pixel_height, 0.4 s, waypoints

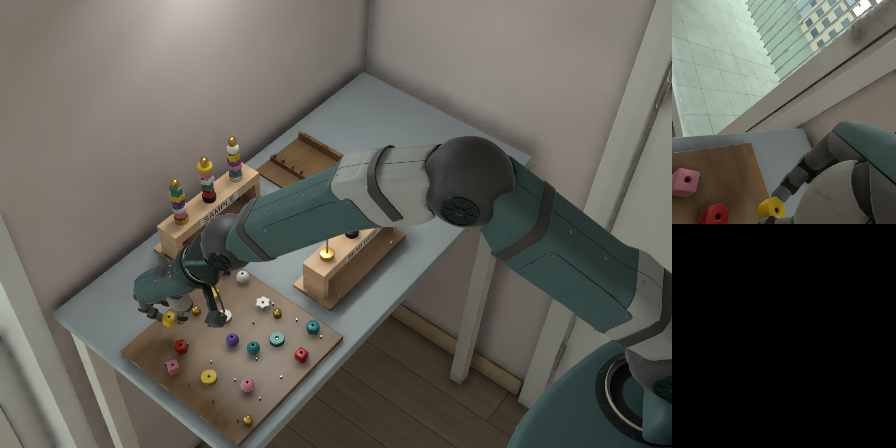R -239 1038 745, 1 99 13, -99 0 12, 6, tips 15 32 124, 16 62 125, 6 44 67. Base. Camera 1090, 1 74 67, 100 -2 0

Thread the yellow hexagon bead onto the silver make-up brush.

R213275097500511500494t500505499i500495499m500500500 B500500500
